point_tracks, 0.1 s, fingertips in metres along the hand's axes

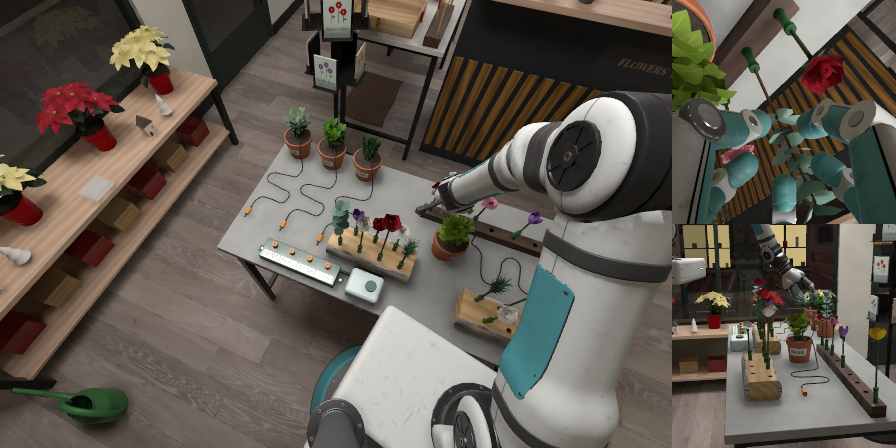R 352 -83 887, 34 -6 94, 46 -86 -23, 40, tips 0 -28 147, 26 -9 146, 17 23 147, -17 23 147, -26 -8 146. Base. Camera 993, 0 -47 -88
0: (455.1, 193.9, 0.774)
1: (448.2, 203.9, 0.894)
2: (459.4, 186.0, 0.880)
3 thumb: (0.000, -0.028, 0.147)
4 index: (0.026, -0.009, 0.146)
5 middle: (0.017, 0.023, 0.147)
6 ring: (-0.017, 0.023, 0.147)
7 little: (-0.026, -0.008, 0.146)
base: (0.000, 0.000, 0.000)

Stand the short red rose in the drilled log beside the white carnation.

0: (433.8, 189.9, 0.810)
1: (432.1, 200.2, 0.928)
2: (444.4, 183.9, 0.911)
3 thumb: (0.000, -0.029, 0.147)
4 index: (0.027, -0.009, 0.146)
5 middle: (0.016, 0.023, 0.147)
6 ring: (-0.016, 0.023, 0.147)
7 little: (-0.027, -0.008, 0.147)
